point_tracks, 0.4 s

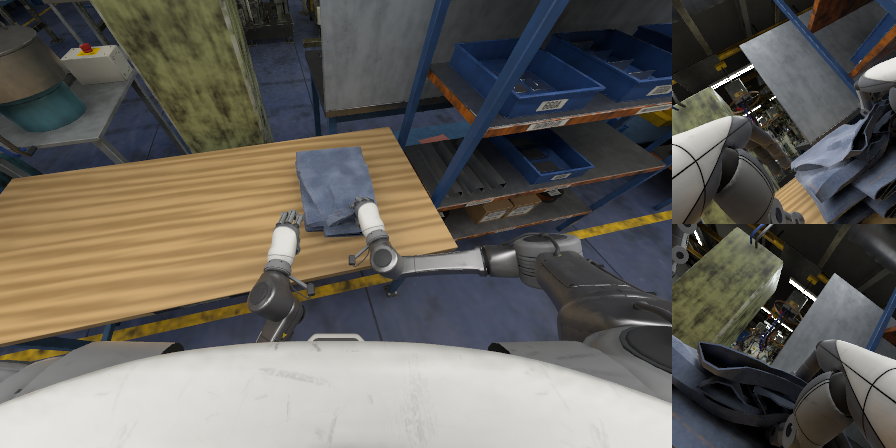R 63 -54 754, -20 -28 94, -16 -94 -31, 10, tips 15 28 135, 26 54 136, 7 55 137, -11 52 131. L -113 18 673, 6 -22 97, -5 97 22, 52, tips 13 -17 134, 24 -85 135, 7 -85 135, -12 -85 131. Base. Head 0 57. Camera 693, 0 -54 -84
0: (365.2, 215.8, 0.641)
1: (354.3, 211.2, 0.759)
2: (353.1, 202.6, 0.750)
3: (0.015, 0.028, 0.135)
4: (0.026, 0.054, 0.136)
5: (0.007, 0.055, 0.137)
6: (-0.011, 0.052, 0.131)
10: (286.6, 241.0, 0.556)
11: (297.2, 240.5, 0.681)
12: (297.6, 217.4, 0.665)
13: (0.013, -0.017, 0.134)
14: (0.024, -0.085, 0.135)
15: (0.007, -0.085, 0.135)
16: (-0.012, -0.085, 0.131)
base: (0.000, 0.000, 0.000)
head: (-0.001, 0.999)

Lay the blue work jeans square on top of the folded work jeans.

0: (365.0, 215.8, 0.642)
1: (354.0, 209.9, 0.758)
2: (353.2, 204.2, 0.752)
3: (0.017, 0.048, 0.130)
4: (0.023, 0.047, 0.133)
5: (0.006, 0.048, 0.134)
6: (-0.011, 0.051, 0.131)
10: (282.2, 232.0, 0.525)
11: (293.1, 239.1, 0.648)
12: (293.2, 214.3, 0.642)
15: (0.006, -0.086, 0.135)
16: (-0.011, -0.085, 0.131)
head: (-0.001, 0.998)
